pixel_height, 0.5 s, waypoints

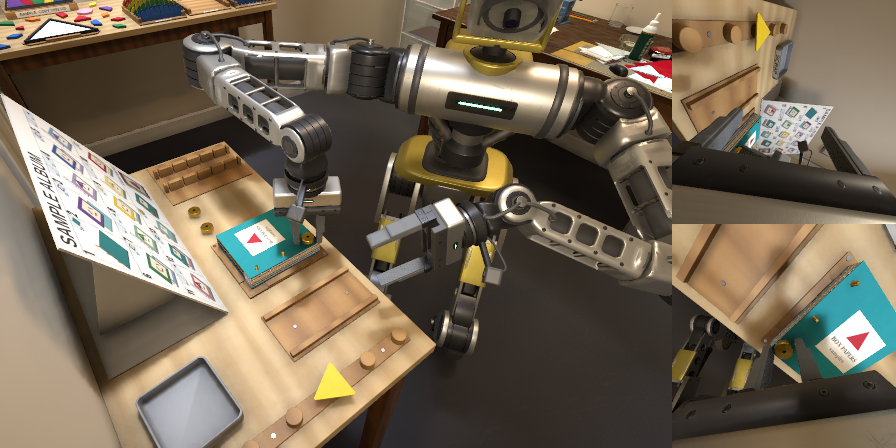R -33 527 504, 0 100 0, -99 0 -11, 31. L 84 443 376, -91 29 -29, -24 -95 -19, 110. Base. Camera 582, 3 70 71, 100 -4 0

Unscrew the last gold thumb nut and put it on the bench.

R307235054500638500500 L381260139 B500500500
